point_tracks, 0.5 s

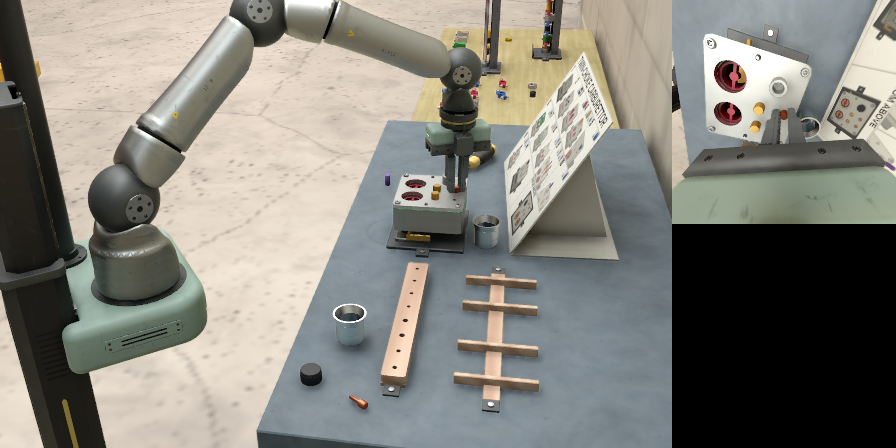R 227 -74 1499, 4 89 46, 99 -11 13, 10. Base. Camera 746, -4 -88 -47
0: (457.2, 124.0, 1.444)
1: (447.5, 184.7, 1.497)
2: (462.9, 183.1, 1.501)
base: (0.000, 0.000, 0.000)

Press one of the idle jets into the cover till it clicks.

0: (457.0, 131.9, 1.450)
1: (449.8, 191.7, 1.505)
2: (460.1, 190.6, 1.507)
